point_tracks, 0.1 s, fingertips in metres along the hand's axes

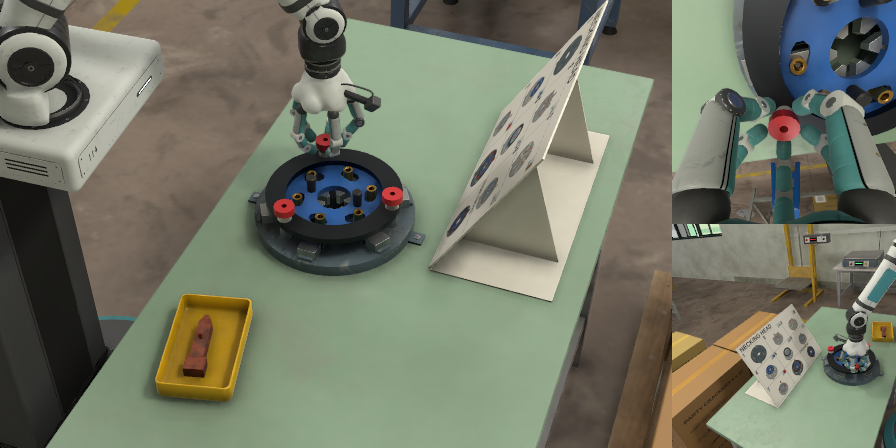R -19 -145 1943, 2 73 68, -100 4 -2, 40, tips 0 -28 146, 27 -9 146, 16 22 146, -16 22 146, -26 -8 146. Base. Camera 2108, -2 -73 -68
0: (322.3, 82.8, 1.861)
1: (341.2, 138.5, 1.943)
2: (306.9, 139.9, 1.942)
3 thumb: (0.000, -0.028, 0.146)
4 index: (0.027, -0.009, 0.146)
5 middle: (0.016, 0.022, 0.146)
6 ring: (-0.016, 0.022, 0.146)
7 little: (-0.026, -0.008, 0.146)
base: (0.000, 0.000, 0.000)

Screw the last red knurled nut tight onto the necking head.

0: (322.1, 82.7, 1.861)
1: (341.3, 138.6, 1.943)
2: (307.0, 139.9, 1.942)
3 thumb: (0.000, -0.027, 0.146)
4 index: (0.026, -0.009, 0.146)
